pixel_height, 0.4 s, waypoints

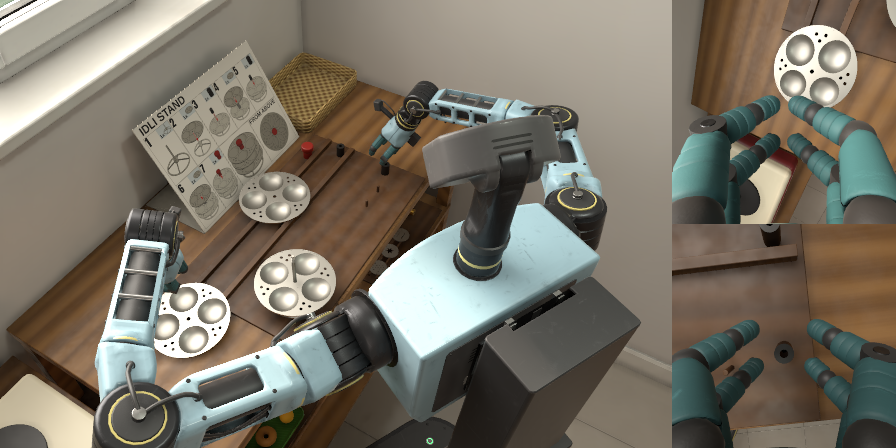R 121 1046 1172, -33 91 24, 60 0 80, 37, tips 19 -27 131, 19 26 131, -19 26 131, -19 -26 131. L -323 877 648, -23 92 32, 93 30 -21, 6, tips 19 11 131, 19 -11 131, -19 -11 131, -19 11 131. Base. Camera 1127, 0 75 66, 100 0 0

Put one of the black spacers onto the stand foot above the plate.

R380160042501500499503t500499500i500502500m500502500r500498500 L157275250500500500501t500501500i500500500m500500500 B500500500
